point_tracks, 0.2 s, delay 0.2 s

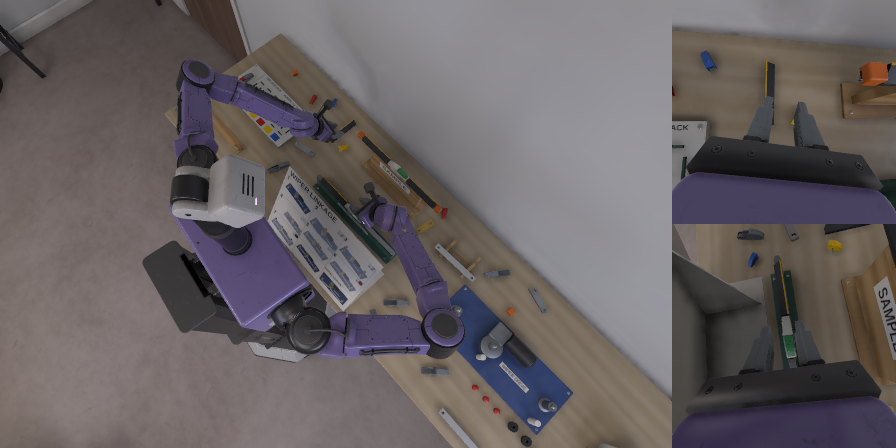R 73 -59 1236, -41 -22 88, 75 -63 20, 32. L 2 -346 1408, 55 -10 83, 54 80 -27, 32. Base. Camera 2102, -1 -31 -95
0: (376.2, 211.9, 1.130)
1: (351.4, 209.8, 1.231)
2: (363.2, 199.9, 1.241)
10: (316.3, 125.9, 1.309)
11: (339.2, 134.8, 1.402)
12: (331.6, 124.6, 1.415)
base: (0.000, 0.000, 0.000)

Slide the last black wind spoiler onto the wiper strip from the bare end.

0: (376.1, 211.9, 1.130)
1: (351.4, 209.8, 1.231)
2: (363.2, 199.9, 1.241)
10: (317.8, 125.8, 1.335)
11: (339.3, 132.1, 1.432)
12: (330.4, 123.0, 1.444)
